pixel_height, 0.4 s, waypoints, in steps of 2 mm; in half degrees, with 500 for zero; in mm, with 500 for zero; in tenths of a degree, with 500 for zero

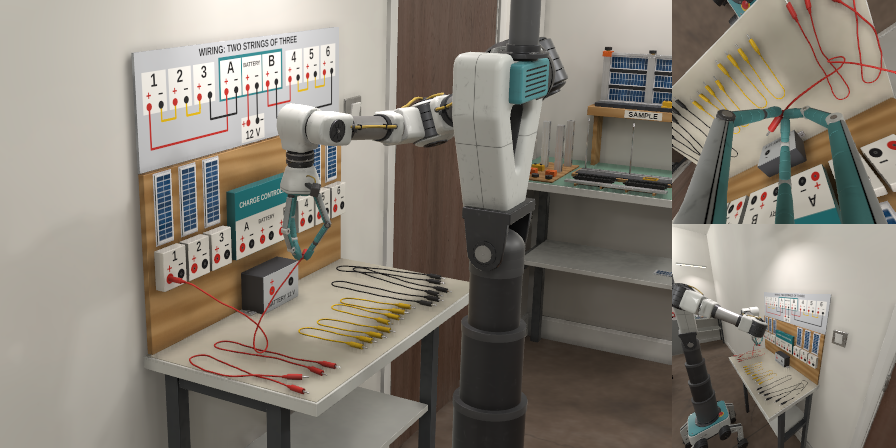R -73 641 2014, 0 100 6, -100 0 10, 4, tips 0 -11 199, 3 4 198, -7 6 198. Base. Camera 1631, 0 27 96, 100 0 0

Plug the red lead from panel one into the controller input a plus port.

R283241502504423501496t500508497i494494497m507493497 B500500500
